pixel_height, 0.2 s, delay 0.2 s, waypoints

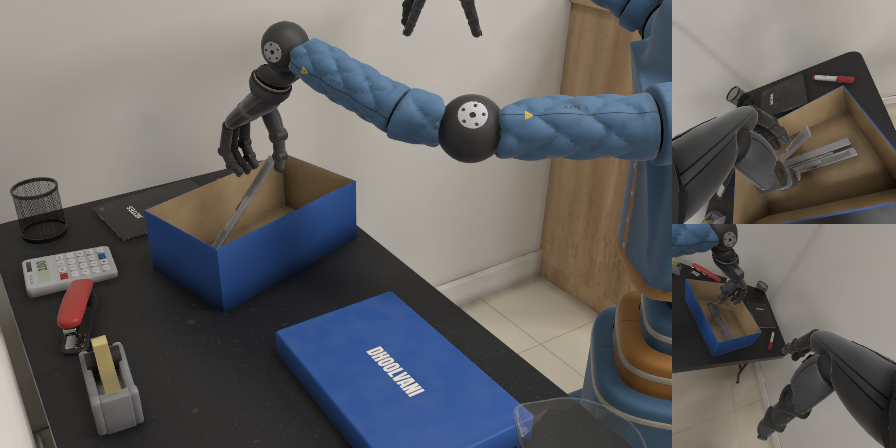R 177 338 1302, 0 100 0, -96 0 26, 96, tips 17 -13 122, 29 106 124, 6 107 125, -18 107 121. L -132 511 1132, 15 98 -9, 85 -18 -50, 41, tips 17 -18 124, 26 -76 125, 6 -76 124, -15 -76 121. Camera 685, -1 49 87, 100 2 0

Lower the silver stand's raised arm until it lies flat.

R441027347500500500500 L263161175500500500501t500500500i500500500m500500500r500500500
